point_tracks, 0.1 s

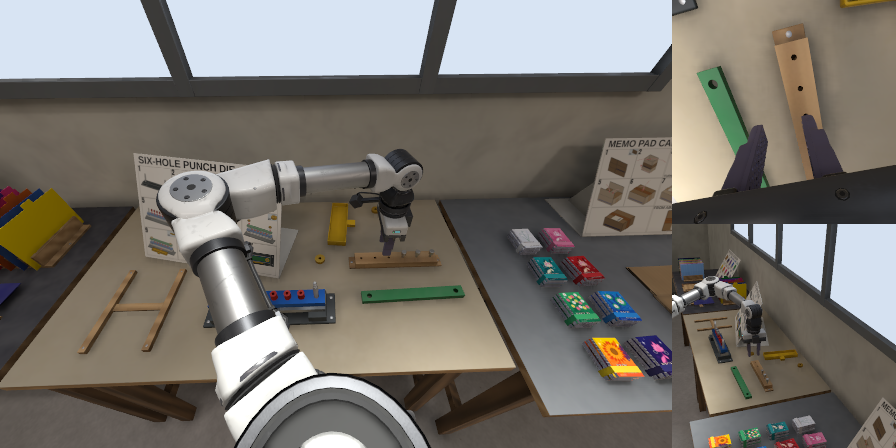R 128 53 656, 0 71 70, -3 -70 71, 34. Base. Camera 611, 0 -71 -71
0: (391.9, 208.7, 0.572)
1: (386.3, 251.8, 0.636)
2: (382.7, 235.8, 0.675)
base: (0.000, 0.000, 0.000)

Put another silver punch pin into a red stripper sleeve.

0: (407.4, 207.2, 0.590)
1: (400.5, 249.1, 0.655)
2: (396.2, 233.6, 0.694)
